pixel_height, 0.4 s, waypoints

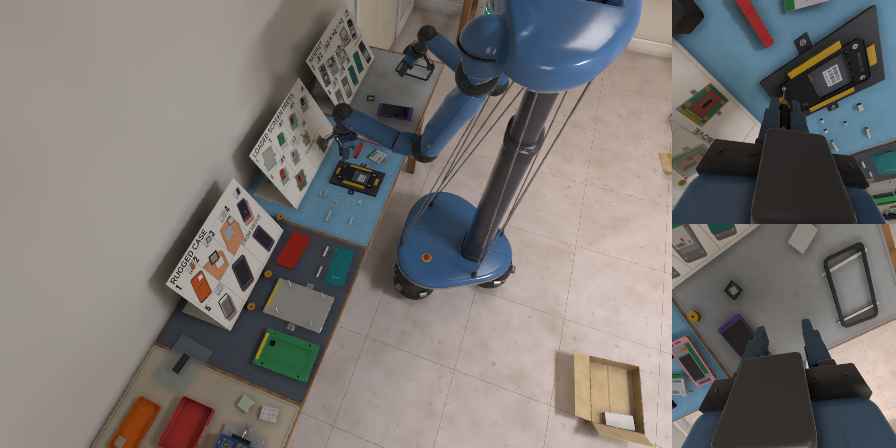R 243 1373 1611, -27 93 24, 65 -1 76, 50. L -24 1425 1193, 0 100 0, 42 0 -91, 16. Base. Camera 1518, -3 85 52, 100 4 0

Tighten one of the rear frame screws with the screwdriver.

R404069145 L343153097500438500484 B500500500
